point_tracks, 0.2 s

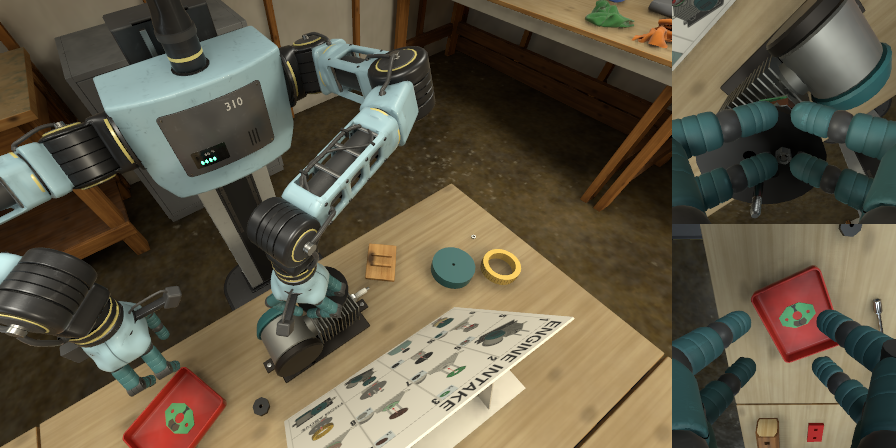R -274 200 510, 7 60 79, 54 64 -54, 41, tips 18 -29 131, 19 29 131, -19 28 131, -19 -29 131. L -47 142 580, 7 60 80, -98 -10 16, 6, tips 19 11 109, 19 -11 109, -19 -12 109, -19 12 109. Base. Camera 723, -7 -60 -79
0: (106.0, 326.4, 0.415)
1: (149.5, 338.0, 0.527)
2: (159.8, 372.6, 0.494)
3: (0.018, -0.029, 0.131)
4: (0.019, 0.029, 0.131)
5: (-0.019, 0.028, 0.131)
6: (-0.019, -0.029, 0.131)
10: (296.9, 271.3, 0.484)
11: (300.5, 304.0, 0.582)
12: (315.3, 306.0, 0.578)
13: (0.019, 0.011, 0.109)
14: (0.019, -0.011, 0.109)
15: (-0.019, -0.012, 0.109)
16: (-0.019, 0.012, 0.109)
base: (0.000, 0.000, 0.000)

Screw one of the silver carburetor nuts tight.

0: (106.0, 326.3, 0.415)
1: (149.5, 337.8, 0.527)
2: (159.7, 372.6, 0.493)
5: (-0.019, 0.029, 0.131)
10: (299.5, 271.0, 0.484)
11: (302.7, 305.7, 0.580)
12: (318.0, 304.0, 0.579)
15: (-0.019, -0.011, 0.109)
16: (-0.019, 0.011, 0.109)
